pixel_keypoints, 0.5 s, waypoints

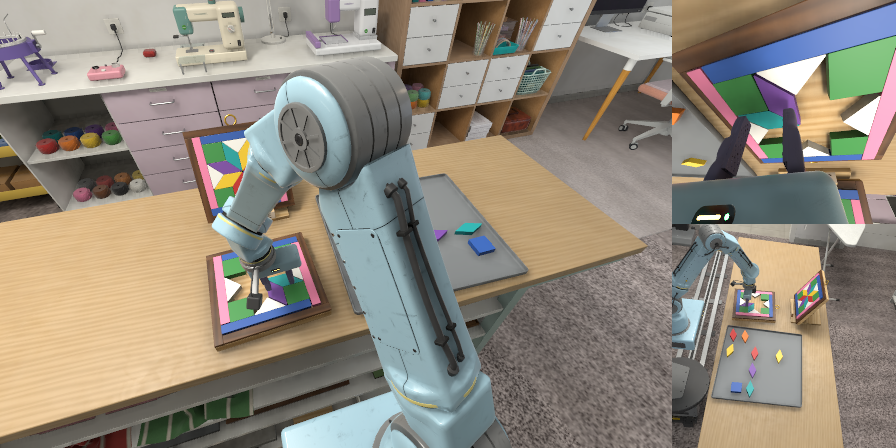R -143 131 690, 10 69 72, -96 27 -12, 39. Base. Head -17 45. Camera 1506, 0 -71 -71

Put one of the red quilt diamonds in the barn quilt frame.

R487523519504583497478574528 B500500500
